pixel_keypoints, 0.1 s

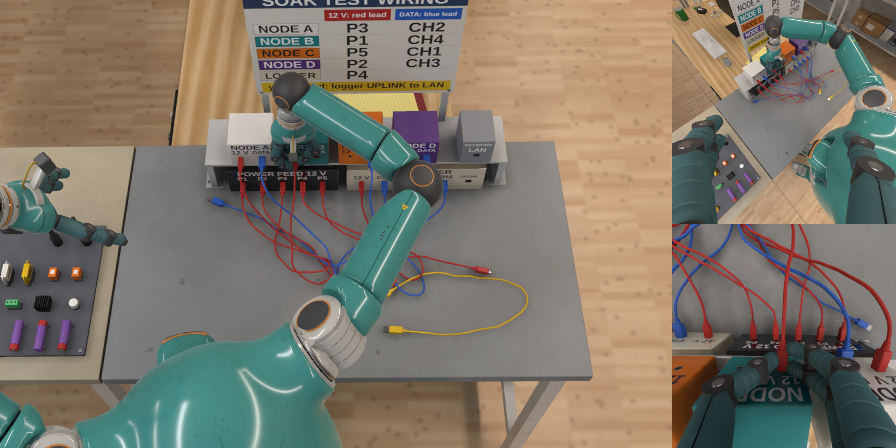R -89 -136 1728, -2 49 87, -100 7 -6, 6, tips 0 -13 145, 12 11 146, -12 9 146. L -371 -23 1200, 46 0 89, 71 61 -36, 126, tips 0 75 145, 12 -74 147, -12 -74 147. Base. Camera 2433, -2 -50 -86

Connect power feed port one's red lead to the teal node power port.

R456353499462402499453402500t500499500i500501500m500501500 L187471502281518501223430501 B500500500
